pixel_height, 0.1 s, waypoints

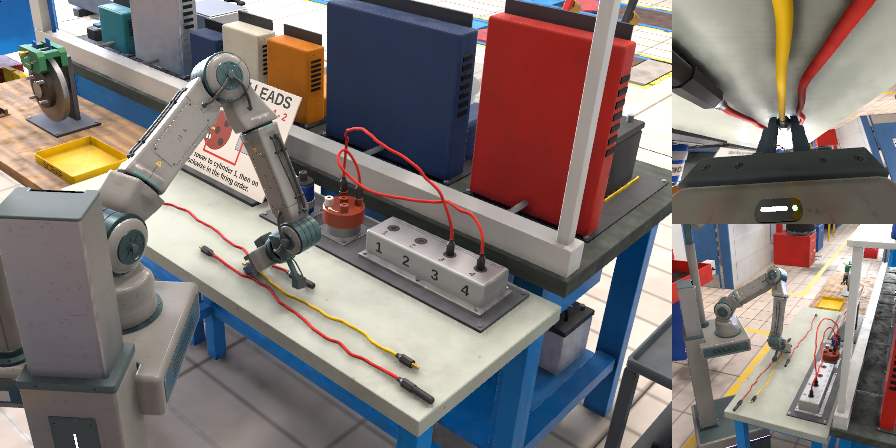R -178 968 1494, -51 70 50, -69 1 -72, 17. Base. Camera 983, 1 49 87, 100 -1 0

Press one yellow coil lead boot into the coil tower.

R253266015499500500483 B500500501
